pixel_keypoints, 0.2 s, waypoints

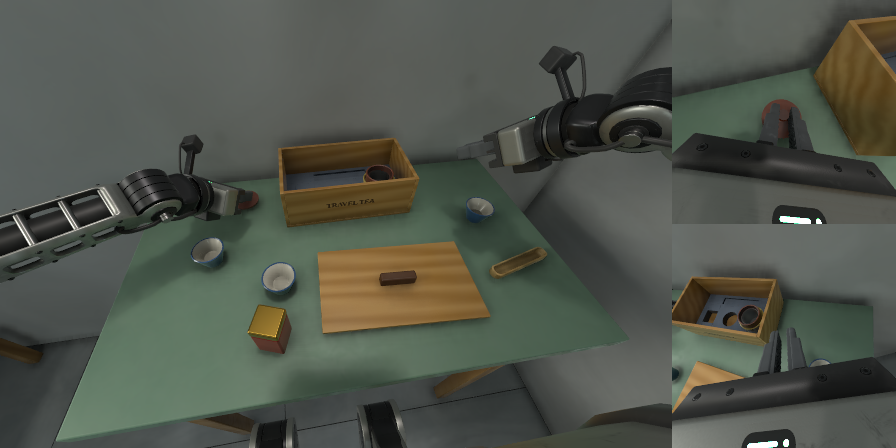R 227 -125 454, -39 -7 92, 86 -38 34, 10. L -203 -64 576, 28 -12 95, 93 28 -24, 14. Base. Head -9 49. Camera 417, 0 -66 -75

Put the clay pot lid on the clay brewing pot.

R709364500624394498638385502 L361447477410450483399445480 B500500500
